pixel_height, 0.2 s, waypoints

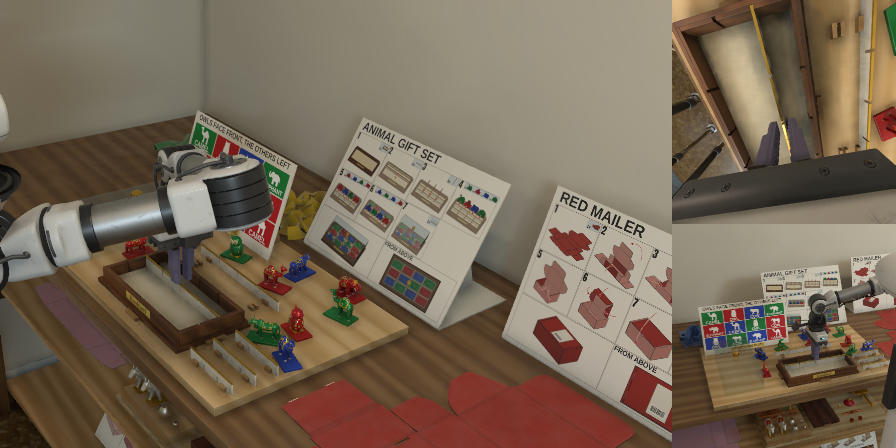R -242 840 1451, -1 100 0, 78 0 63, 14. Base. Camera 913, 2 44 90, 100 -5 0

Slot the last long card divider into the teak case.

R230250093500500500500 B500500500
